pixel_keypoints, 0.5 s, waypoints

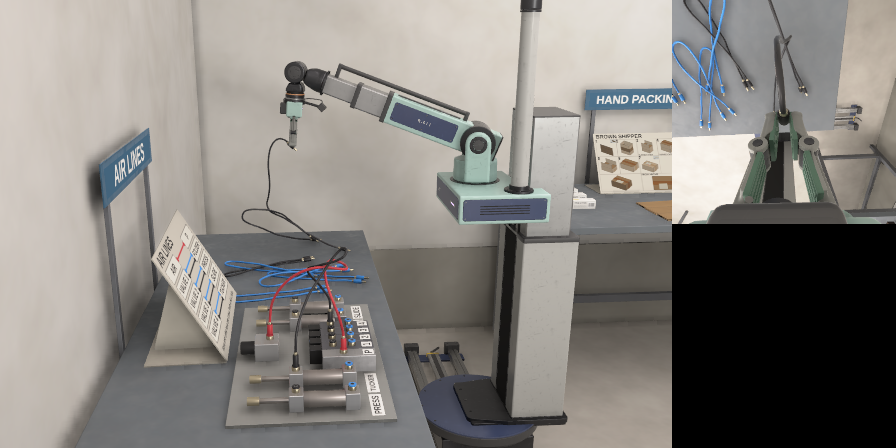R -145 -278 2328, -6 96 28, -4 -28 96, 12. Base. Camera 1591, -1 -96 -28

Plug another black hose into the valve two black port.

R449266485442320487442319482 B500500500
